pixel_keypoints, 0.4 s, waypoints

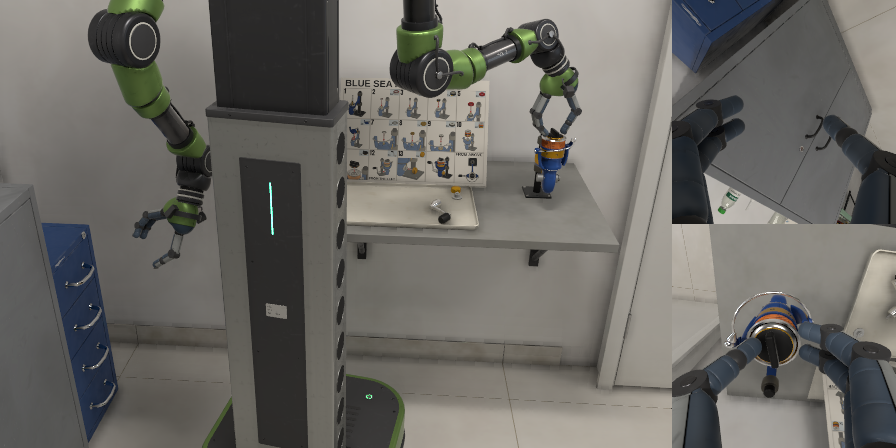R 531 -234 1738, 0 89 45, -99 5 -11, 34, tips 0 -30 145, 12 21 147, -12 21 146. L -428 54 1632, -70 66 28, 53 74 -42, 72, tips 0 45 145, 12 -44 146, -12 -44 146. Base. Camera 1567, 0 -89 -45

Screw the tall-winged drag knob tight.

R723284508725355507707356508t500500500i500492500m500492500 L347482500324557499306509501t500500500i500500500m500500500 B500500500
